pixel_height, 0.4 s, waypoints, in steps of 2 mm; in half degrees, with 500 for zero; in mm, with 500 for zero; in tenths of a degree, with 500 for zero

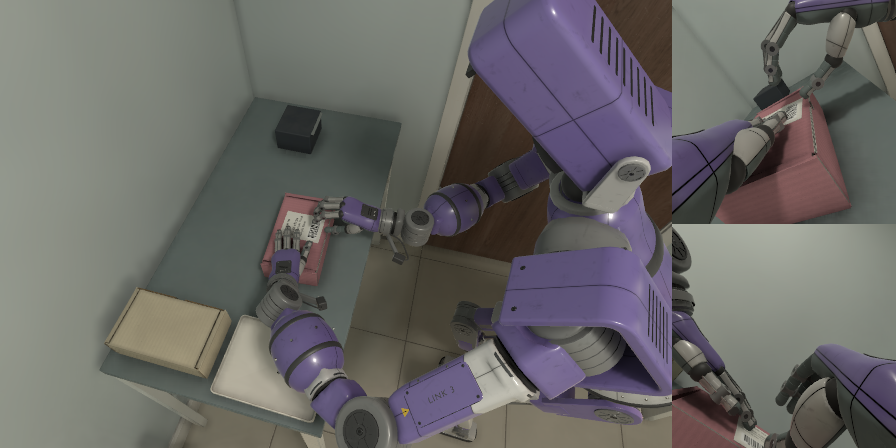R -35 830 565, -81 57 16, -56 -82 11, 31, tips 15 23 125, 21 68 125, 4 68 125, -13 69 122. L -104 912 478, 1 96 28, 8 28 -96, 29, tips 55 -104 74, 27 -142 98, 4 -154 101, -18 -145 97. Base. Camera 1670, 0 83 56, 100 1 0

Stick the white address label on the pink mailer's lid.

R341212434500500500506t500498500i500504500m500505500r500504500 L294269383495500498494t500501500i500503503m499509510r499506507 B500500500
